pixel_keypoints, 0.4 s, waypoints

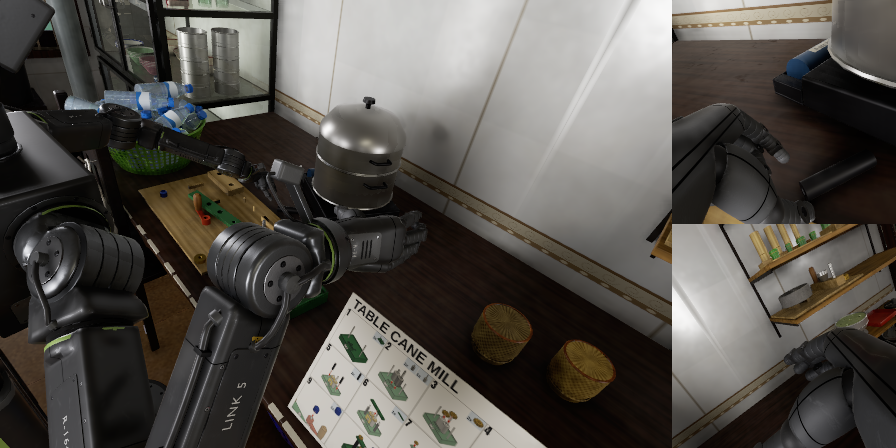R 54 -11 461, 12 -27 95, 99 12 -9, 81, tips 13 -10 103, 18 89 104, 3 90 105, -11 90 102, -24 88 86. L -216 -104 1217, 40 77 50, -11 59 -80, 24, tips 12 -14 105, 13 -65 106, 6 -37 62, -8 -34 55, -18 -33 50. Base. Camera 752, 14 -79 -59

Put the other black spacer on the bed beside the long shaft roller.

R539531499502479500580492499t500500500 L421419527438465533440457525t500500500m500500500l500500500
